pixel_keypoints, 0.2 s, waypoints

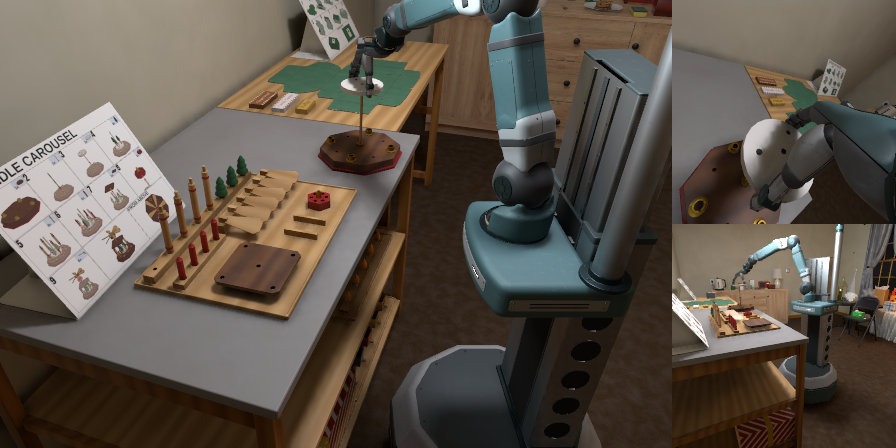R 67 -381 1475, -16 81 56, -31 -58 75, 96, tips 15 -17 120, 21 109 122, 4 110 123. Base. Camera 1486, -1 -83 -56

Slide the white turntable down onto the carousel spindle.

R532230502531307503516283502t500504501i499491503m500496501 B500500500
